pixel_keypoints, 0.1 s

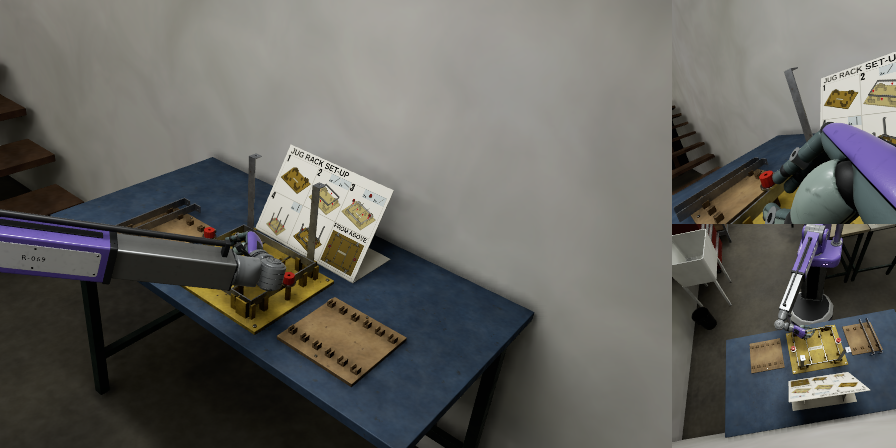R -296 58 1754, -83 10 54, 35 -67 65, 20, tips 15 30 122, 21 65 123, 4 65 123, -12 65 119, -28 67 108. Base. Camera 1105, 9 -86 -50

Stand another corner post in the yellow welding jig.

R412504523379525524384513521t500500500i500500500m500500500l500500500 B500500500
